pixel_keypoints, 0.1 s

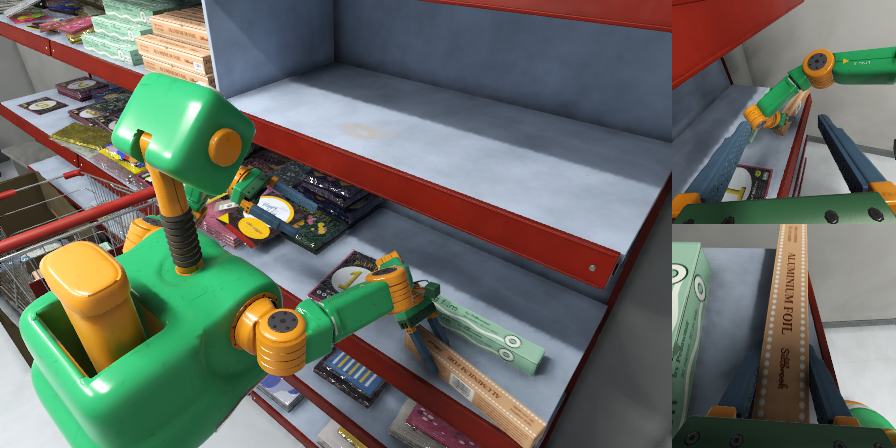R 225 292 962, 47 88 -7, -77 37 -51, 44. L -67 -11 887, 86 50 -6, -37 55 -75, 80. Camera 820, -1 -81 -58

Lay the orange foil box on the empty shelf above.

R577627498612692495596712501 L414445500
